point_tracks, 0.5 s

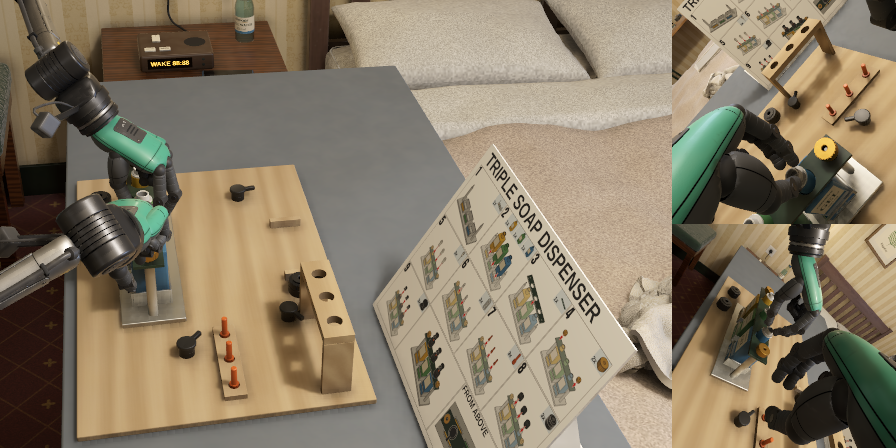R -244 54 1146, 3 63 78, -4 -77 63, 24, tips 15 28 125, 23 66 125, 7 67 125, -10 40 66, -22 39 60. L -262 -14 1318, -4 84 54, -99 -9 8, 11, tips 15 -34 125, 23 -56 125, 6 -62 126, -10 -40 63, -22 -39 57. Base. Camera 902, 4 -82 -56
0: (108.1, 203.0, 1.053)
1: (127.9, 283.2, 1.132)
2: (131.5, 253.6, 1.159)
3: (0.015, 0.028, 0.125)
4: (0.023, 0.066, 0.125)
5: (0.007, 0.067, 0.125)
6: (-0.010, 0.040, 0.066)
7: (-0.022, 0.039, 0.060)
10: (136.9, 134.1, 1.253)
11: (132.4, 211.4, 1.319)
12: (154.2, 213.5, 1.317)
13: (0.015, -0.034, 0.125)
14: (0.023, -0.056, 0.125)
15: (0.006, -0.062, 0.126)
16: (-0.010, -0.040, 0.063)
17: (-0.022, -0.039, 0.057)
base: (0.000, 0.000, 0.000)

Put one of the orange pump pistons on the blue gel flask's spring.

0: (108.1, 203.0, 1.053)
1: (128.0, 283.1, 1.132)
2: (131.5, 253.7, 1.159)
5: (0.007, 0.066, 0.125)
10: (136.9, 134.1, 1.253)
11: (129.0, 211.1, 1.319)
12: (157.6, 213.8, 1.316)
13: (0.015, -0.029, 0.125)
14: (0.024, -0.064, 0.125)
15: (0.006, -0.064, 0.126)
16: (-0.010, -0.040, 0.066)
17: (-0.022, -0.039, 0.059)
